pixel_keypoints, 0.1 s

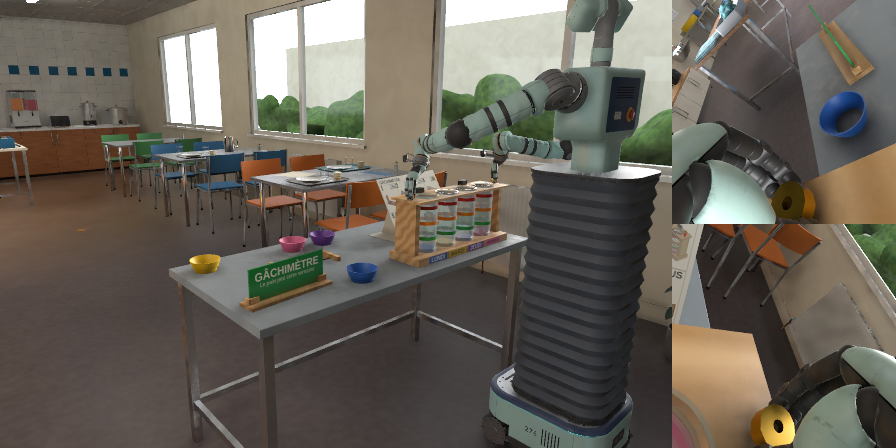R 693 -193 2161, 0 97 25, 22 -25 94, 24, tips 12 21 105, 18 59 106, 3 56 105. L 281 -106 1839, 0 97 25, 46 -22 86, 24, tips 14 -21 105, 19 -58 106, 3 -57 105. Base. Camera 621, -1 -97 -25

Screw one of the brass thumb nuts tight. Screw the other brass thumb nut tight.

R658392500657434497656432503t501497500i500502500m500503500 L575408500577455502572459497t499502500i500497500m500498500 B500500500
